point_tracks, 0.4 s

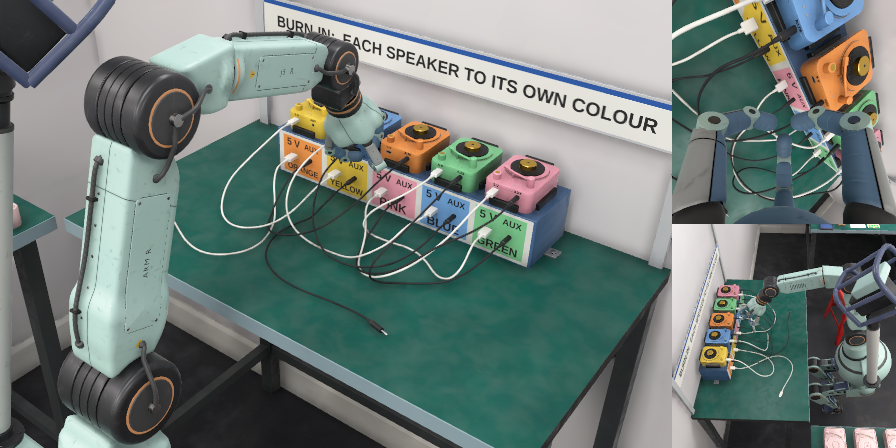R 57 -114 1422, 29 50 82, 96 -13 -25, 19, tips 0 -17 133, 15 8 132, -15 9 133. Base. Camera 828, 1 -84 -54
0: (349.1, 114.3, 1.324)
1: (357.2, 158.2, 1.427)
2: (379.1, 154.8, 1.417)
3: (0.000, -0.017, 0.133)
4: (0.015, 0.008, 0.132)
5: (-0.015, 0.009, 0.133)
base: (0.000, 0.000, 0.000)

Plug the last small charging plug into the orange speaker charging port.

0: (305.5, 122.7, 1.341)
1: (306.3, 167.4, 1.443)
2: (328.0, 161.2, 1.443)
4: (0.015, 0.008, 0.133)
5: (-0.016, 0.009, 0.133)
